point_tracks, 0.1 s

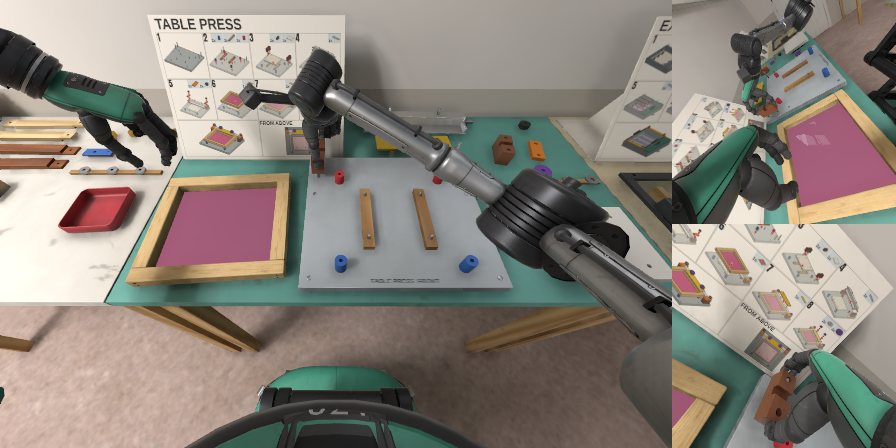R -42 -167 559, 1 57 82, 0 -82 57, 70, tips 14 4 124, 23 89 125, 6 89 125, -10 43 56, -22 42 51. L -321 -114 426, -1 57 82, -97 21 -16, 31, tips 15 -24 124, 24 -70 126, 6 -70 126, -10 -40 66, -21 -39 60. Base. Head 0 46. Camera 439, 0 -57 -82
0: (312.0, 97.3, 0.461)
1: (315.7, 163.1, 0.534)
2: (317.3, 137.4, 0.585)
3: (0.014, 0.004, 0.124)
4: (0.023, 0.089, 0.125)
5: (0.006, 0.089, 0.125)
6: (-0.010, 0.043, 0.056)
7: (-0.022, 0.042, 0.051)
10: (94.7, 85.7, 0.327)
11: (133.4, 159.6, 0.422)
12: (165.2, 154.7, 0.430)
13: (0.015, -0.024, 0.124)
14: (0.024, -0.070, 0.126)
15: (0.006, -0.070, 0.126)
16: (-0.010, -0.040, 0.066)
17: (-0.021, -0.039, 0.060)
base: (0.000, 0.000, 0.000)
head: (0.001, 0.808)

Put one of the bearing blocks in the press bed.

0: (312.6, 105.4, 0.474)
1: (316.3, 166.1, 0.551)
2: (317.5, 144.9, 0.594)
3: (0.014, 0.016, 0.124)
4: (0.023, 0.083, 0.125)
5: (0.006, 0.082, 0.125)
6: (-0.011, 0.042, 0.056)
10: (94.5, 85.6, 0.327)
11: (133.1, 159.6, 0.421)
12: (165.2, 154.7, 0.429)
13: (0.015, -0.024, 0.125)
14: (0.024, -0.069, 0.126)
16: (-0.010, -0.041, 0.066)
